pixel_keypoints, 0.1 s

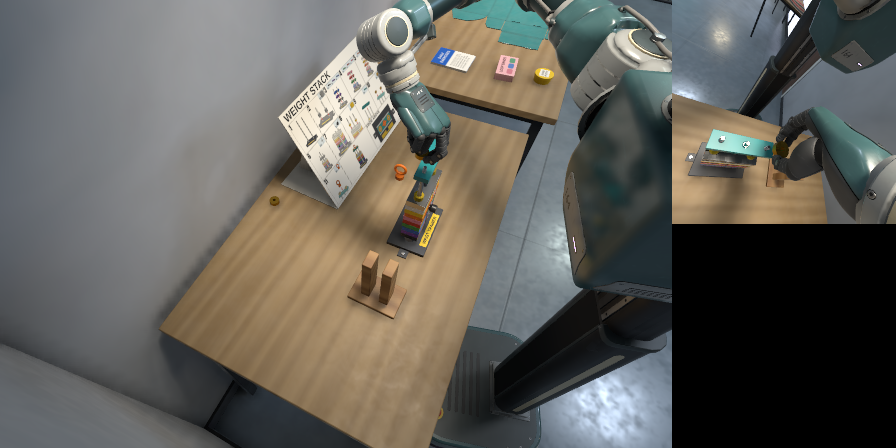R 168 -143 756, 3 57 82, 70 57 -42, 19, tips 16 30 124, 23 63 125, 6 65 125, -10 43 56, -22 42 51. Base. Camera 868, -4 -57 -82

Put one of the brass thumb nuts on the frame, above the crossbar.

R601322512584393506594401515t498510498i500497499m500495498r500500500l501500500 B500500500
